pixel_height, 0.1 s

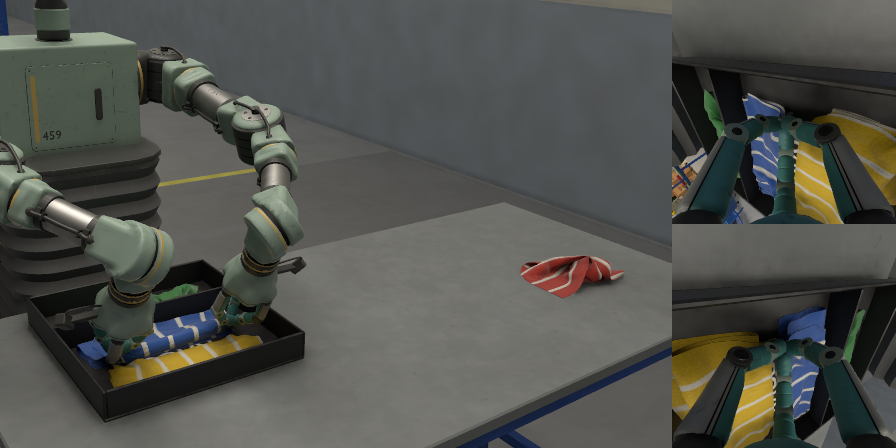R -321 617 1088, -30 86 41, -4 -44 90, 2, tips 0 -5 146, 6 7 146, -10 6 143. L -150 618 1215, -31 86 41, 84 44 -30, 0, tips 0 4 146, 6 -8 146, -7 -1 141. Base. Camera 655, 1 34 94, 100 -4 0

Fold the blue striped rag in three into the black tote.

R115352036501499501521t500525483i471479474m522487483 L235319036501500500524t500476483i471521475m520508485 B500500500
